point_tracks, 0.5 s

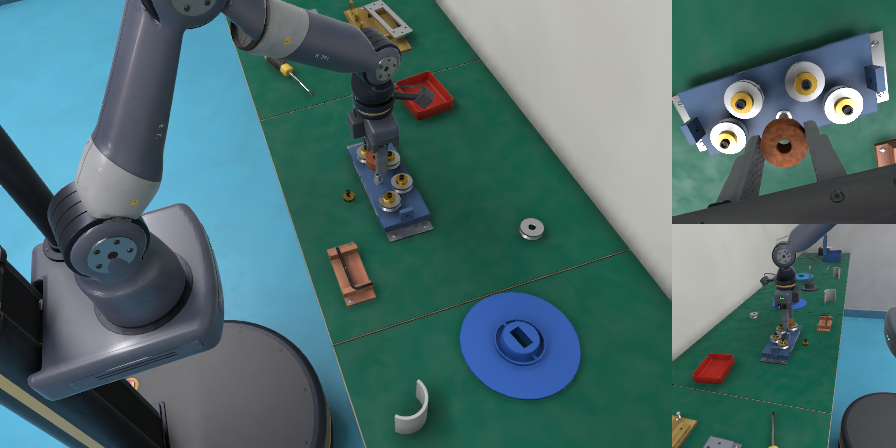R 76 -122 1045, 9 61 79, 29 74 -60, 39. Base. Camera 844, -10 -61 -79
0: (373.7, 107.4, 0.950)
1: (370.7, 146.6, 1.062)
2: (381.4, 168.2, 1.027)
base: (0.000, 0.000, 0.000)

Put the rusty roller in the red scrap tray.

0: (381.4, 93.8, 0.970)
1: (381.6, 139.9, 1.072)
2: (385.4, 146.9, 1.060)
